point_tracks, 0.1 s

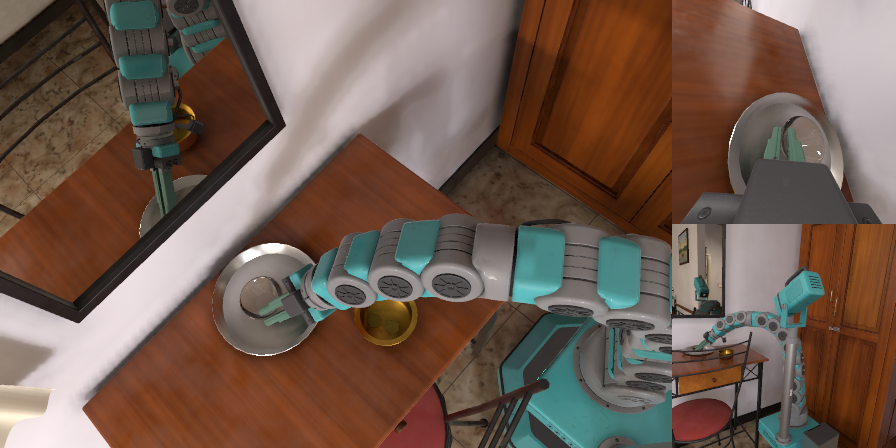R -111 151 938, -61 38 70, -51 -86 2, 8. Camera 1687, -16 -39 -91
0: (309.8, 292.6, 0.854)
1: (272.5, 320.7, 0.938)
2: (264.1, 306.4, 0.938)

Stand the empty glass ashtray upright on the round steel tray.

0: (309.5, 292.7, 0.855)
1: (276.2, 327.2, 0.938)
2: (260.5, 300.5, 0.939)
